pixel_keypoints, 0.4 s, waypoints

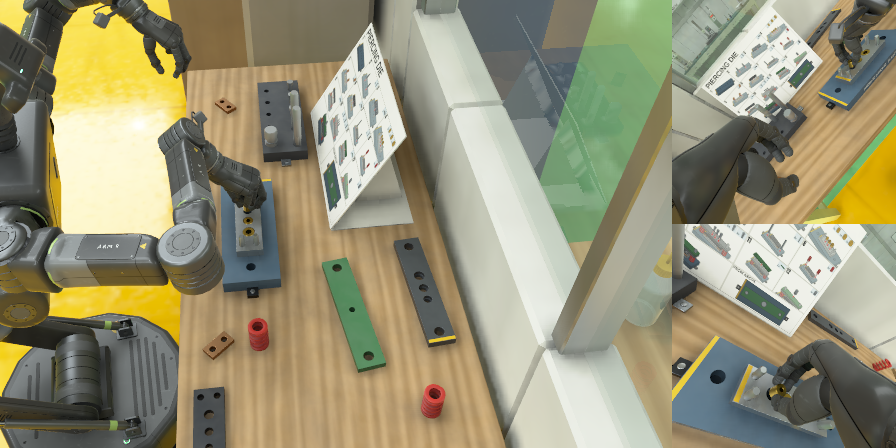R -196 -48 1505, 1 66 75, 100 -1 -1, 9, tips 14 34 124, 24 58 126, 6 58 125, -10 42 56, -22 42 51. L -386 -356 1586, -1 67 74, -98 -14 11, 23, tips 15 -28 125, 24 -66 125, 7 -66 125, -10 -40 66, -21 -39 59. Base. Camera 1163, 1 -67 -74

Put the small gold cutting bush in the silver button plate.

R404411504406470504415470504t501515495i498493497m500493497r500500500l500500501 L324201500323268500343271500t500499500i500499500m500499500r500500500l500500500
